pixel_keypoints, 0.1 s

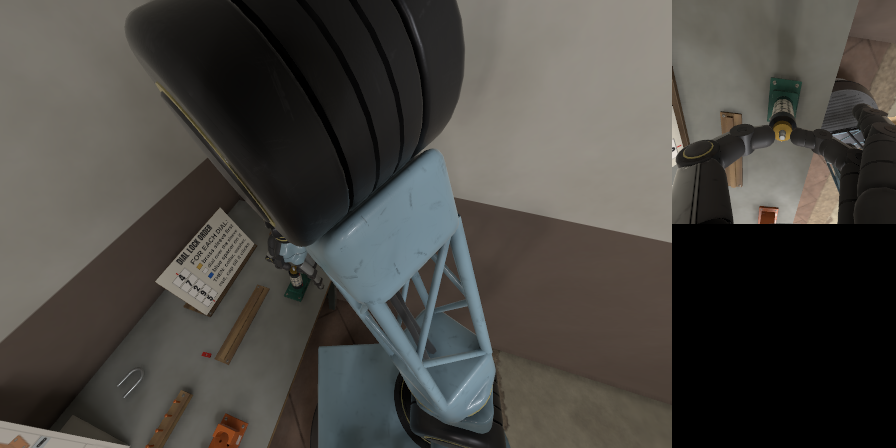R -132 143 791, 0 65 76, 97 18 -15, 17, tips 0 -23 158, 30 95 176, 0 18 160, -30 94 176. Base. Camera 820, 0 -65 -76

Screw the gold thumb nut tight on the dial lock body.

R453533500454565499461567502t500513492i500500500m500481489r500500500 B500500500
